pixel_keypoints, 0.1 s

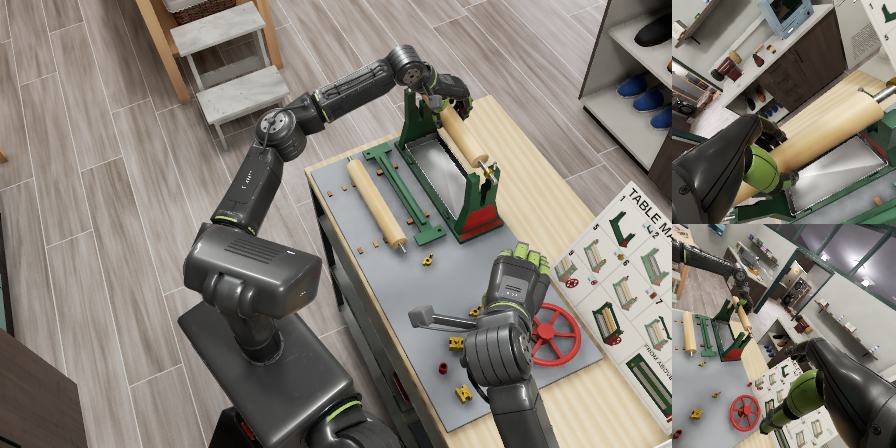R 251 100 914, 22 25 94, 31 -93 18, 96, tips 15 -12 123, 21 106 124, 4 106 125, -13 107 122, -28 104 102. L 266 -242 1409, 11 56 82, -93 36 -12, 37, tips 15 -20 124, 21 -71 125, 4 -72 126, -13 -73 121, -27 -70 109. Base. Camera 1310, -11 -56 -82

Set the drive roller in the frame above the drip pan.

R668578500 L615294511605355511621347510t499468490i500515496m501509497r500504499l500502500 B500500500
